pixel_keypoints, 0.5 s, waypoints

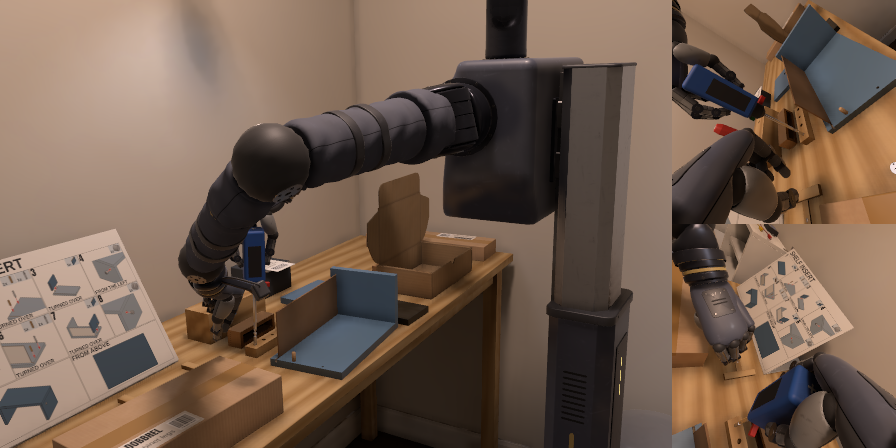R -166 71 1309, -1 98 22, -98 4 -21, 35, tips 16 21 124, 24 71 125, 7 72 125, -10 43 56, -22 42 51. L -212 196 1209, -23 88 43, -30 35 -89, 6, tips 14 -32 125, 15 -62 126, 7 -43 74, -10 -40 66, -22 -39 59. Base. Camera 569, -4 -97 -23

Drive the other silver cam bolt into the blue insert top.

R416466501426553500407555502t504541483i497478493m498478491r500500500l500500500 L396575499381662497390650501t500500500i500500500m500500500r500500500l501501499 B500500499
